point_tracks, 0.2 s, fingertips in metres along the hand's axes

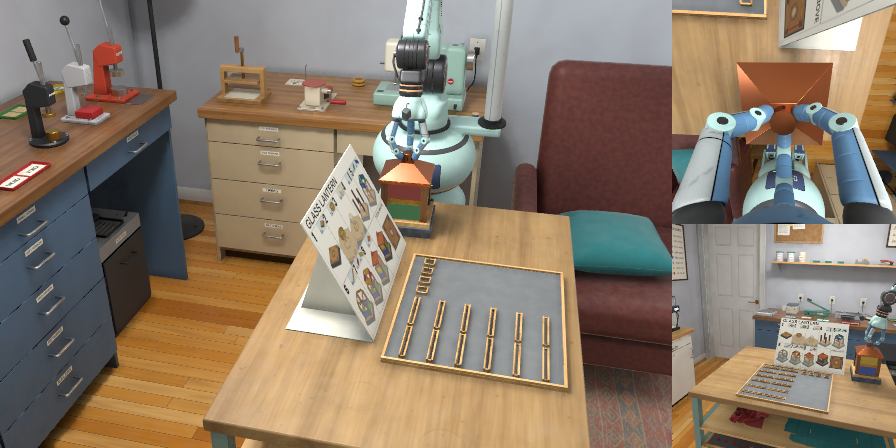R 187 -182 1837, -2 96 28, -75 -20 63, 25, tips 0 -22 146, 18 9 146, -17 10 147. Base. Camera 1780, 0 -88 -48
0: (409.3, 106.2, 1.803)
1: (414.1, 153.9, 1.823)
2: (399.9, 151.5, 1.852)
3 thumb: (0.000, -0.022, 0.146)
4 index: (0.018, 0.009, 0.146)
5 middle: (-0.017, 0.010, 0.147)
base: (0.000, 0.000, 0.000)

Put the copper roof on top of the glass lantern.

0: (409.2, 106.3, 1.803)
1: (415.1, 154.2, 1.821)
2: (399.1, 151.4, 1.854)
3 thumb: (0.000, -0.026, 0.146)
4 index: (0.021, 0.011, 0.146)
5 middle: (-0.021, 0.012, 0.147)
